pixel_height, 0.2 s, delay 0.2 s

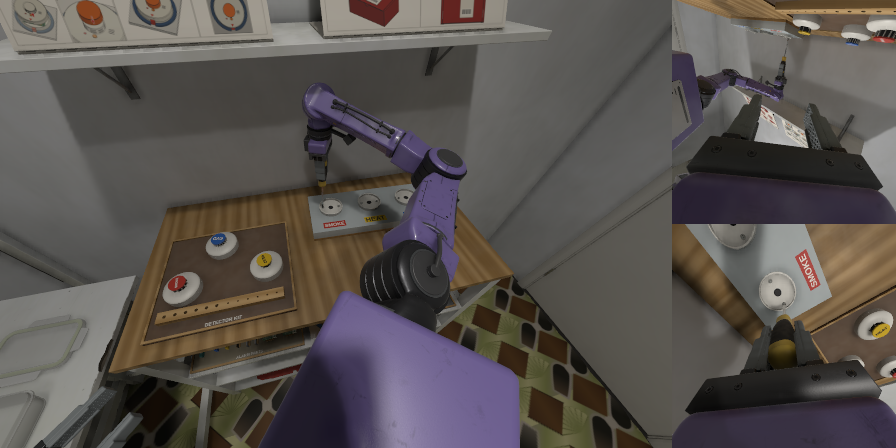R -44 434 596, 0 100 0, -19 0 -98, 30. L -344 454 10, 46 6 89, -89 1 46, 60. Base. Head -62 49. Camera 648, 0 76 66, 100 0 0

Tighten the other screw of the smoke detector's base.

R321170215501392500490 L114409194
